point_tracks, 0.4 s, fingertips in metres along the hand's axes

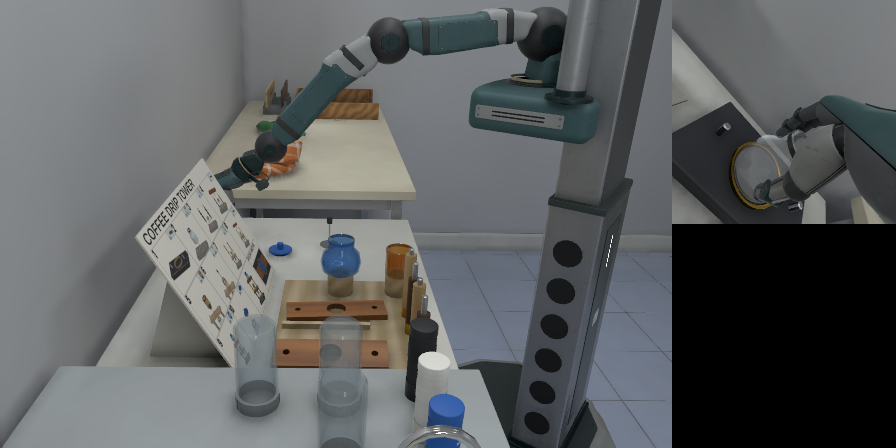R -307 -11 1422, -23 87 43, -97 -16 -19, 62, tips 14 6 125, 24 82 126, 6 84 126. Base. Camera 600, 2 -93 -37
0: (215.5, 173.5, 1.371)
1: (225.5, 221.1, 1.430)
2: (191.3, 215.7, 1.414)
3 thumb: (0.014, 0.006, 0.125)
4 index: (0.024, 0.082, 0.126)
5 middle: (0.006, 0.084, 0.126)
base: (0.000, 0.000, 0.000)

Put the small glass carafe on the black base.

0: (215.5, 173.8, 1.371)
1: (231.5, 222.3, 1.433)
2: (185.2, 215.0, 1.412)
3 thumb: (0.015, -0.008, 0.124)
4 index: (0.024, 0.099, 0.125)
5 middle: (0.006, 0.101, 0.125)
